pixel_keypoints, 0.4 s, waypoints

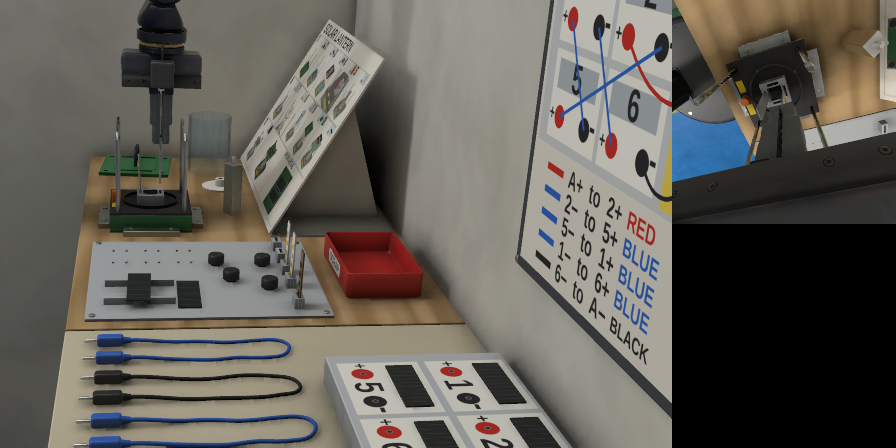R -255 -130 1458, -7 95 31, 98 0 20, 2. Base. Camera 1283, 7 -95 -31

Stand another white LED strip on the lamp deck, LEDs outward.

R326252502320373502332374501 B500500500
